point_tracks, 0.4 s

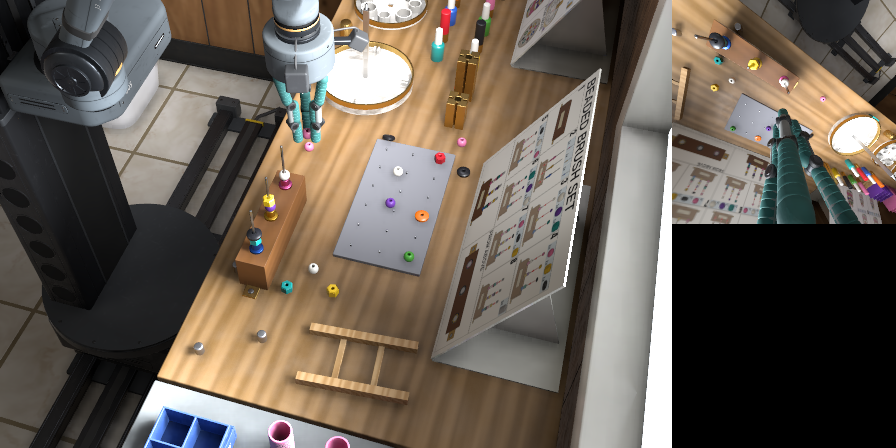R -46 -147 1307, 4 62 78, -85 -40 35, 16. Base. Camera 1122, -2 -62 -78
0: (300.6, 71.7, 1.213)
1: (315.5, 133.9, 1.301)
2: (296.4, 125.7, 1.313)
base: (0.000, 0.000, 0.000)

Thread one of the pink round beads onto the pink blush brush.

0: (273.2, 77.1, 1.215)
1: (288.1, 138.4, 1.303)
2: (270.6, 130.6, 1.315)
